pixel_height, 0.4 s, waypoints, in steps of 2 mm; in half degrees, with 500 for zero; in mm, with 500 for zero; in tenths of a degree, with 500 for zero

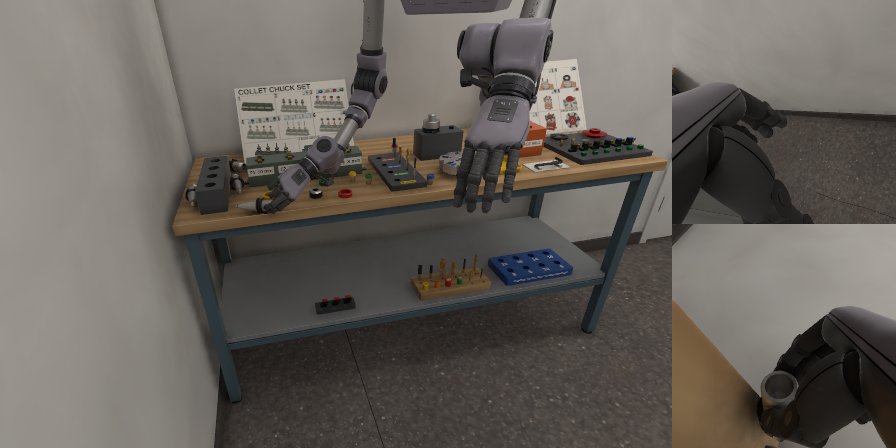R -212 512 1027, -81 57 10, -12 0 -99, 25, tips 15 25 124, 22 65 125, 5 66 125, -11 40 61, -27 38 55. L 212 272 578, 0 100 0, 56 0 83, 96, tips 15 12 123, 26 -105 124, 5 -106 125, -16 -106 122, -40 -102 103. Base. Camera 1357, -2 49 87, 100 5 0

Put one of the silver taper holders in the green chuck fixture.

R270198434500500500485t502520494i499488496m500491496r500501497l500501498 L476186543 B500500500
